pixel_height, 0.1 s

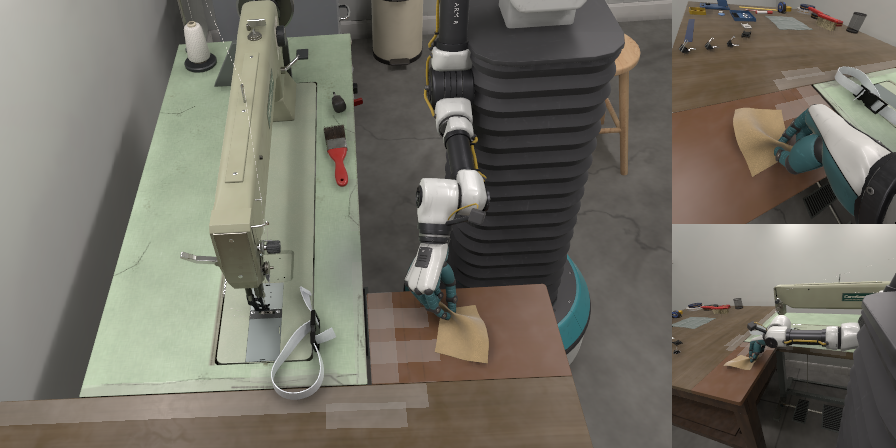R 145 1069 795, 37 88 -31, -66 1 -76, 0, tips 16 38 122, 17 55 123, 7 45 63, -10 41 57, -21 41 51. Camera 1081, -5 71 70, 100 7 0

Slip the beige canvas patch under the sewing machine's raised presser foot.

R446305030499503499500t499502499i500497499m500500500r500501499l500500500
